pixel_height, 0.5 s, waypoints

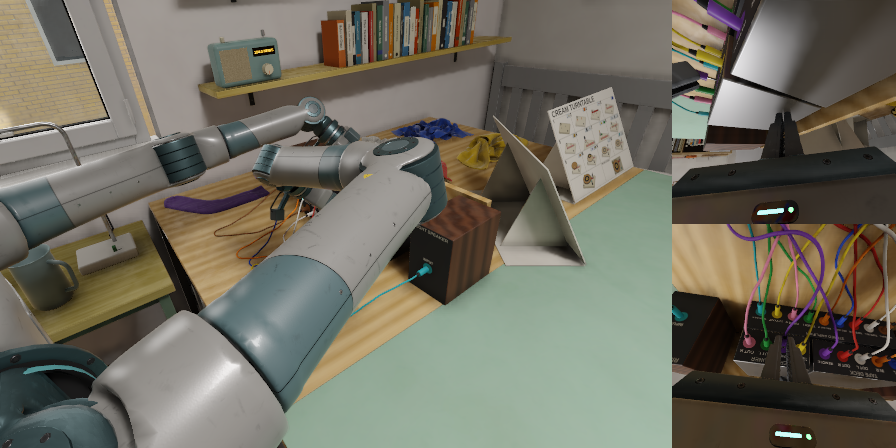R -5 466 788, 54 73 41, -60 0 80, 10. L 100 419 887, 72 68 -14, 19 -1 98, 3. Base. Camera 595, -3 53 85, 100 7 0

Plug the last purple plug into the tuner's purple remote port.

R346214127500500499490 L382185156500500504503 B500500500
